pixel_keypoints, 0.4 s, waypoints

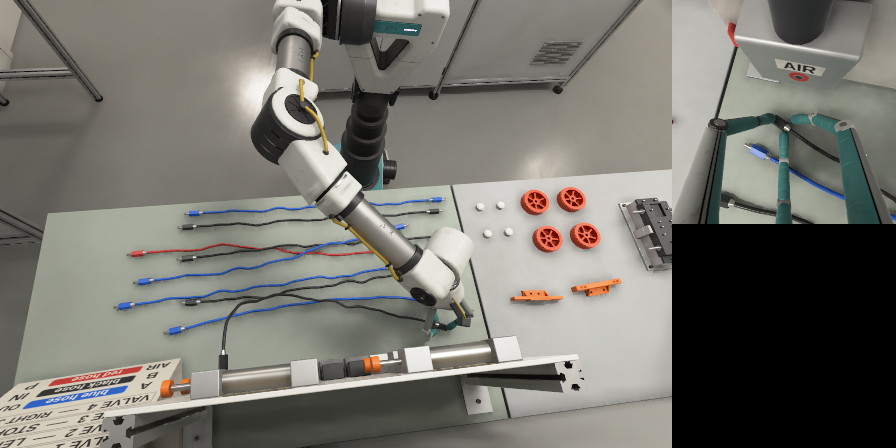R 248 243 877, 16 65 74, -97 -5 26, 26, tips 0 -22 201, 16 9 199, -15 8 199. Base. Camera 904, 6 -37 -93

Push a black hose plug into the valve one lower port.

R596613515609652507594650509t500502499i495497500m505497500 B500500500
